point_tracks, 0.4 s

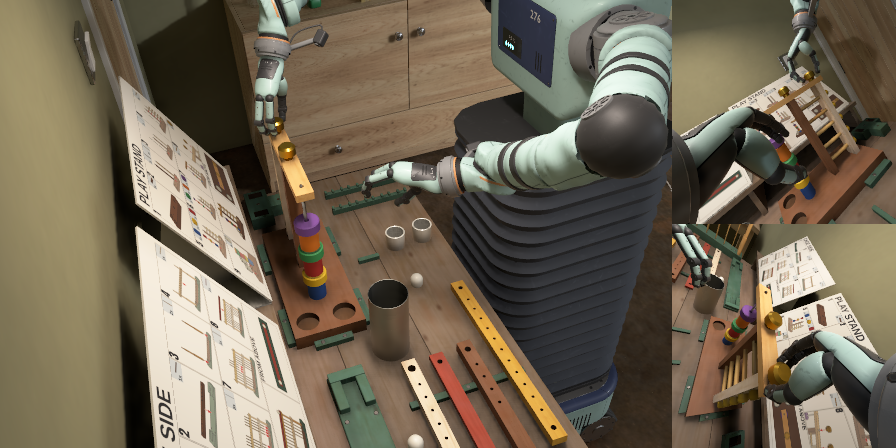R -107 -182 1141, 10 76 64, -36 63 -69, 33, tips 12 17 104, 18 62 106, 4 63 105. L 83 -50 1079, -46 45 76, 88 34 33, 46, tips 13 -10 104, 18 -69 105, 3 -69 105. Base. Camera 882, -9 -76 -64
0: (264.5, 60.9, 1.065)
1: (281.8, 115.0, 1.160)
2: (269.5, 130.0, 1.123)
3: (0.012, 0.017, 0.104)
4: (0.018, 0.062, 0.106)
5: (0.004, 0.063, 0.105)
10: (423.5, 156.4, 0.988)
11: (399.8, 200.8, 1.090)
12: (366.7, 187.0, 1.068)
13: (0.013, -0.010, 0.104)
14: (0.018, -0.069, 0.105)
15: (0.003, -0.069, 0.105)
base: (0.000, 0.000, 0.000)

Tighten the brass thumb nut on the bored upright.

0: (264.0, 61.9, 1.065)
1: (281.4, 115.9, 1.160)
2: (269.0, 131.0, 1.124)
5: (0.003, 0.063, 0.105)
10: (423.5, 156.3, 0.988)
11: (399.8, 200.7, 1.090)
12: (366.6, 186.9, 1.068)
